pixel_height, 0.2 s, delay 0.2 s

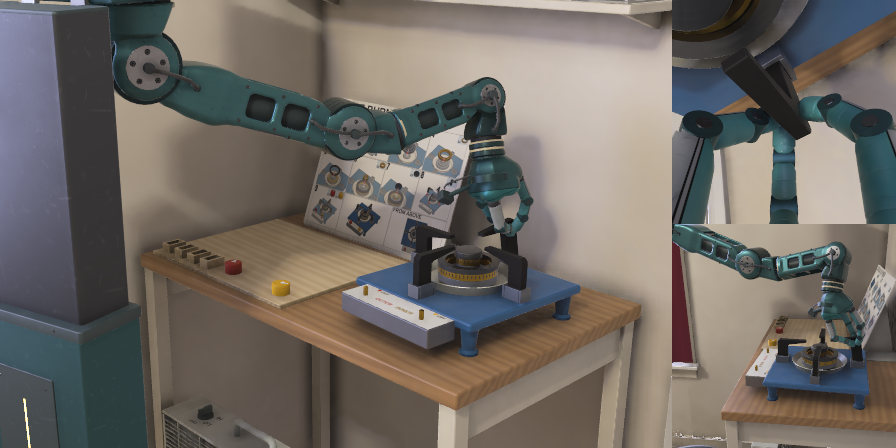R 313 501 1613, 37 87 33, 27 -44 86, 9, tips 0 -10 149, 19 11 153, -7 4 151. Base. Camera 646, 0 29 96, 100 0 0

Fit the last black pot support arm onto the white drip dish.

R512229137500500500491t500501500i485491492m511494494 B500500500
